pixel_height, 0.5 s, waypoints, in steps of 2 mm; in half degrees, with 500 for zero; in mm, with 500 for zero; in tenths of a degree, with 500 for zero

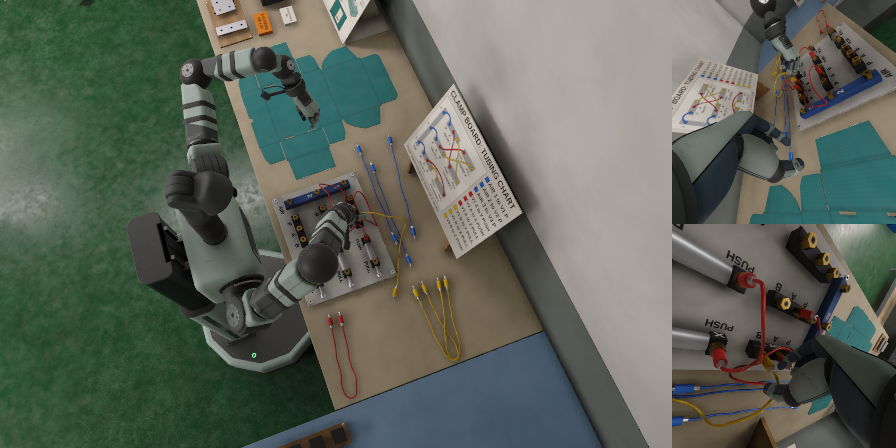R 9 1501 571, 70 68 22, -69 56 46, 14, tips 13 21 104, 13 58 105, 5 37 62, -8 34 55. L -145 1411 858, -1 100 0, -72 -1 69, 13, tips 13 -22 104, 13 -58 105, 6 -37 62, -8 -33 56. Base. Camera 2408, -4 94 34, 100 4 0

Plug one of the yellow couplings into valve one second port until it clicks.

R357215453494500497499t500500500i500500500m500500500r500500500 L307121498500500500499t500500500i500500500m500501500r500499499 B500500500
